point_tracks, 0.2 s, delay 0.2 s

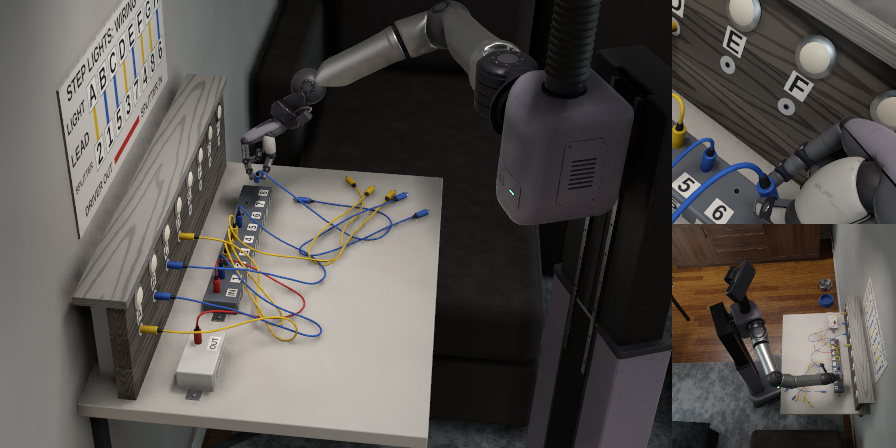R -157 -99 2085, -4 98 21, -100 -4 2, 2, tips 10 28 104, 14 48 106, 6 37 54, -8 35 48. Base. Camera 1213, 2 -82 -57
0: (257.1, 112.4, 2.060)
1: (261.3, 173.3, 2.085)
2: (250.1, 172.8, 2.086)
3: (0.010, 0.028, 0.104)
4: (0.014, 0.048, 0.106)
5: (0.006, 0.037, 0.054)
6: (-0.008, 0.035, 0.048)
base: (0.000, 0.000, 0.000)

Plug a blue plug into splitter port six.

0: (265.6, 121.6, 2.087)
1: (251.7, 180.5, 2.077)
2: (242.9, 178.0, 2.084)
3: (0.013, 0.035, 0.103)
4: (0.015, 0.040, 0.104)
5: (0.005, 0.037, 0.054)
6: (-0.009, 0.036, 0.047)
